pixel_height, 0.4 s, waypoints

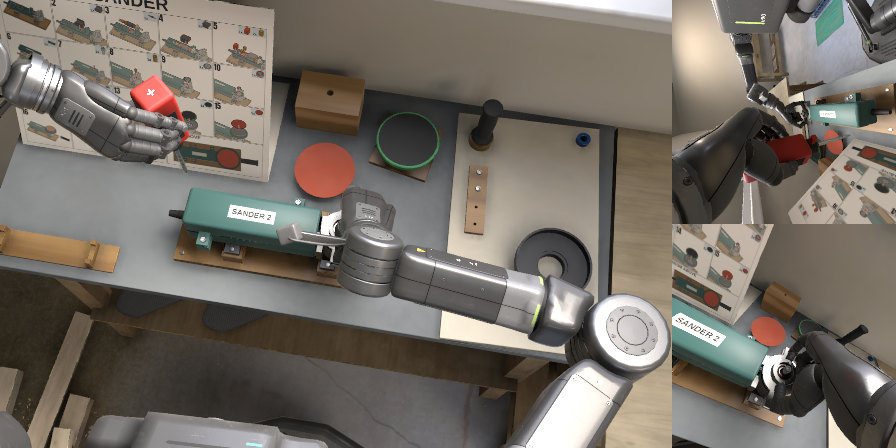R 16 1051 395, -18 98 2, 19 1 98, 21, tips 17 21 107, 17 71 108, 6 45 63, -10 42 56, -22 42 51. L -229 861 468, 58 69 45, -60 -2 80, 35, tips 16 -22 124, 21 -72 125, 3 -72 125, -12 -71 121, -27 -88 110. Base. Camera 1143, 0 93 36, 100 0 0

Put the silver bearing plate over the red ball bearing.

R342232088500500500485t501509497i502490497m500500500r499499501l501499500 L154125283500500500485t503458482i500524492m500512496r500505499l500500500 B500500500
